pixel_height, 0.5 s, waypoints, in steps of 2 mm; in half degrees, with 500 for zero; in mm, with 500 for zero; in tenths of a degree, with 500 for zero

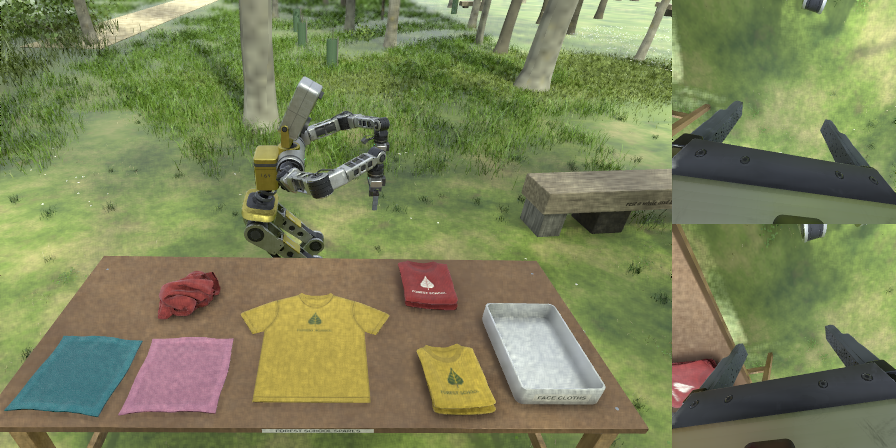R 179 891 1564, 0 100 0, -5 0 100, 110. L 234 889 1930, 0 100 0, -5 0 100, 110. Base. Camera 1803, 1 54 84, 100 -2 0

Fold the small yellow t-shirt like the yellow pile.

R372200456 L377163457 B536496385
